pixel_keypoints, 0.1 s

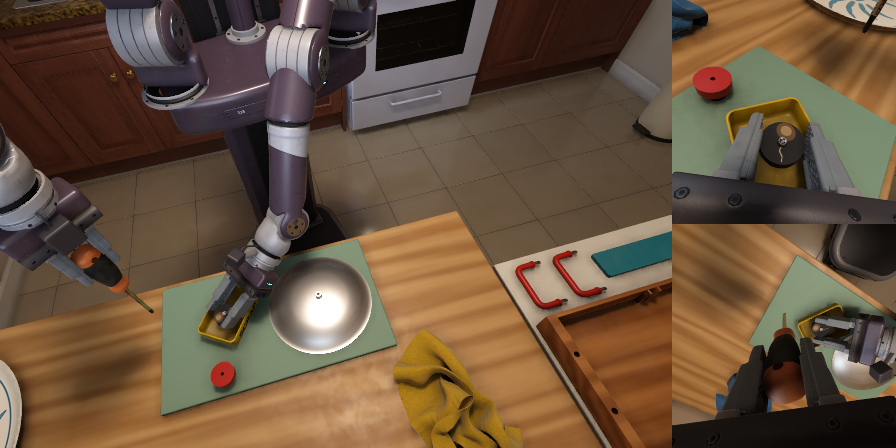R -335 55 496, 5 59 80, 55 -69 47, 32. L -219 172 688, -57 81 8, -71 -55 45, 41. Base. Camera 693, -5 -59 -81

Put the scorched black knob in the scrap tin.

R196476500253565515266549485 L421556504380619500395644507 B500500500
